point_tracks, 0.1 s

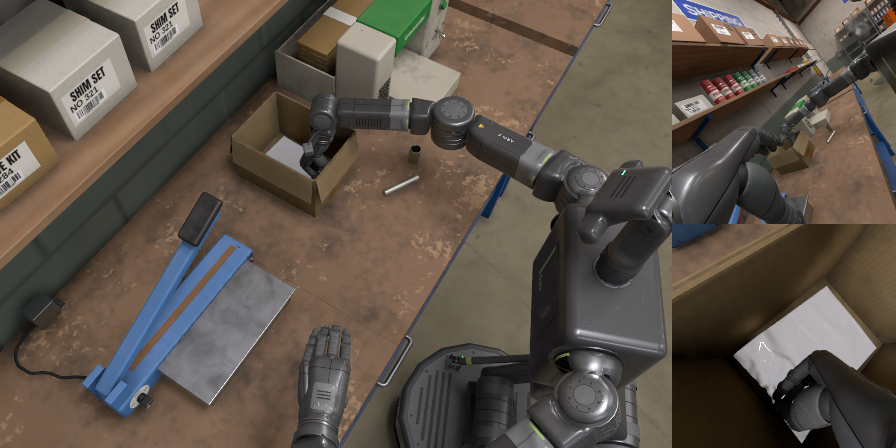R -22 -115 1569, 49 67 55, -80 10 59, 0, tips 14 42 123, 22 51 125, 4 50 125, -12 51 122, -28 53 109. L 3 239 976, 6 -1 100, -12 99 2, 96, tips 15 12 123, 21 -106 124, 4 -106 125, -13 -107 122, -28 -104 102. Camera 1294, 2 -53 -85
0: (303.3, 146.3, 1.503)
1: (329.7, 179.3, 1.563)
2: (323.8, 180.4, 1.575)
3: (0.014, 0.042, 0.123)
4: (0.022, 0.051, 0.125)
5: (0.004, 0.050, 0.125)
6: (-0.012, 0.051, 0.122)
7: (-0.028, 0.053, 0.109)
10: (332.6, 388.1, 0.856)
11: (332.8, 401.8, 0.977)
12: (341.4, 332.6, 0.975)
13: (0.015, 0.012, 0.123)
14: (0.021, -0.106, 0.124)
15: (0.004, -0.106, 0.125)
16: (-0.013, -0.107, 0.122)
17: (-0.028, -0.104, 0.102)

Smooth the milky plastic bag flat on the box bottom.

0: (303.7, 147.8, 1.507)
1: (330.0, 180.6, 1.568)
2: (324.1, 181.7, 1.580)
3: (0.015, 0.046, 0.122)
4: (0.021, 0.044, 0.123)
5: (0.004, 0.047, 0.125)
6: (-0.012, 0.047, 0.122)
7: (-0.028, 0.049, 0.109)
10: (332.4, 388.3, 0.856)
11: (332.7, 401.9, 0.977)
12: (341.3, 332.8, 0.975)
